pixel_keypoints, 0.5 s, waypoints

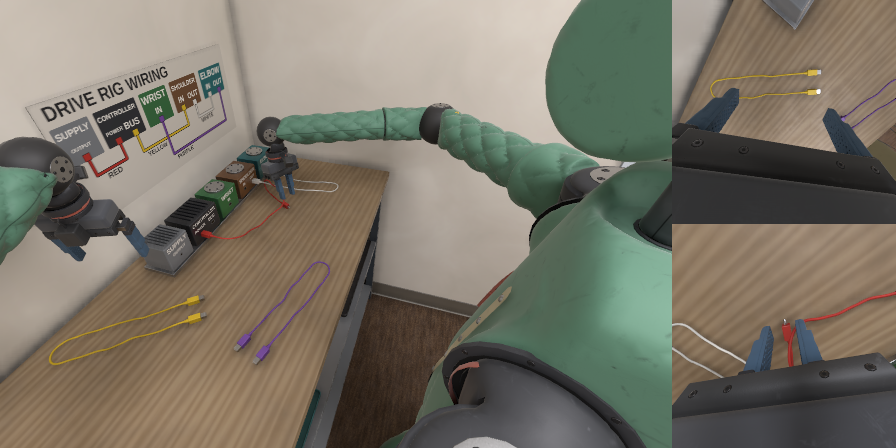R -165 -104 1063, 14 84 52, -69 46 -56, 30. L -439 54 615, -1 65 76, 100 -6 7, 110. Base. Camera 1485, 0 -77 -64

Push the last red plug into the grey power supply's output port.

R447422514461465513450474513 L238477500 B500500500
